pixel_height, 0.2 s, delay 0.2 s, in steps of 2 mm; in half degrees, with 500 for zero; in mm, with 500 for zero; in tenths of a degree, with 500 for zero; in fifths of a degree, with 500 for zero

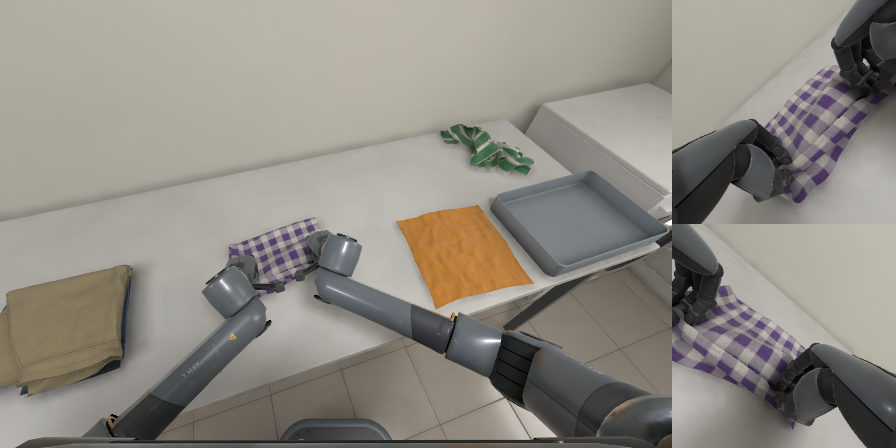R -47 683 412, -2 100 3, -36 -3 93, 0, tips 17 44 121, 24 58 124, 6 57 124, -13 53 121. L -212 684 346, -2 100 3, 27 3 -96, 0, tips 16 -44 121, 25 -58 124, 6 -58 123, -13 -54 121. Base. Head 0 52. Camera 1504, 0 78 62, 100 0 0

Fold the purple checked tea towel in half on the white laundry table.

R318261410500500500501t501496501i500500499m500504500r499508500 L253283410t502504500i500500499m500497500r499492501 B500500500 E499500
